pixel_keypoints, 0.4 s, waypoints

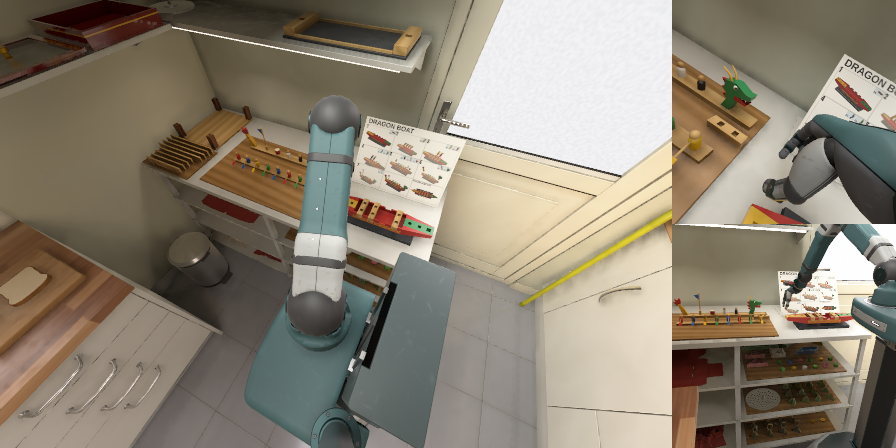R 14 -191 1040, -22 46 86, 42 -75 51, 22, tips 16 19 124, 16 69 125, 6 44 74. Base. Head -65 55. Camera 1671, 0 -57 -82

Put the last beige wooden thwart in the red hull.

R496399545487427544490421537t500502500i499503500m500500501 B500500500
